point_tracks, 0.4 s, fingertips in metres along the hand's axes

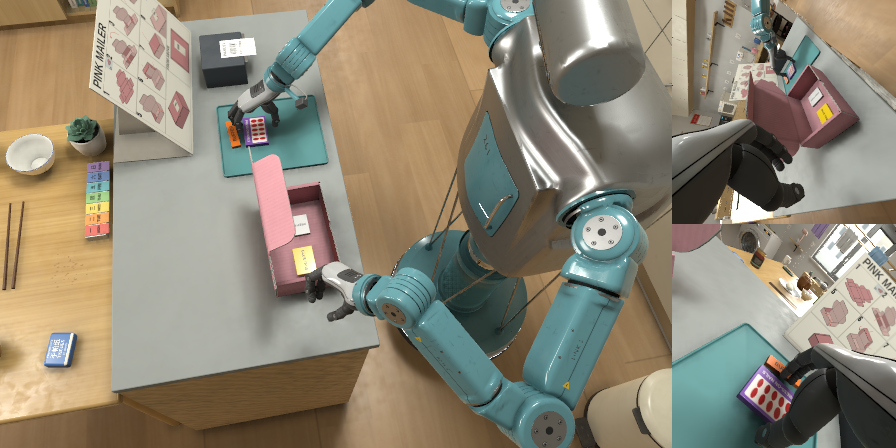R -196 -247 1298, -4 45 89, -98 14 -11, 70, tips 15 4 124, 21 89 125, 4 90 125. L -20 146 938, -38 62 69, 57 74 -35, 30, tips 16 -24 125, 21 -69 126, 4 -70 125. Base. Camera 1907, 4 -45 -89
0: (251.2, 91.3, 1.191)
1: (274.4, 121.8, 1.303)
2: (238.1, 126.0, 1.293)
3 thumb: (0.015, 0.004, 0.124)
4 index: (0.021, 0.089, 0.125)
5 middle: (0.004, 0.090, 0.125)
10: (350.5, 267.0, 0.856)
11: (331.8, 315.2, 0.930)
12: (316.2, 293.1, 0.947)
13 thumb: (0.016, -0.024, 0.125)
14 index: (0.021, -0.069, 0.126)
15 middle: (0.004, -0.070, 0.125)
base: (0.000, 0.000, 0.000)

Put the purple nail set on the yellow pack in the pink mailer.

0: (252.5, 94.6, 1.202)
1: (275.3, 124.7, 1.313)
2: (239.4, 128.7, 1.303)
10: (350.6, 267.0, 0.856)
11: (331.9, 315.4, 0.929)
12: (316.2, 293.0, 0.947)
13 thumb: (0.016, -0.025, 0.125)
14 index: (0.021, -0.070, 0.126)
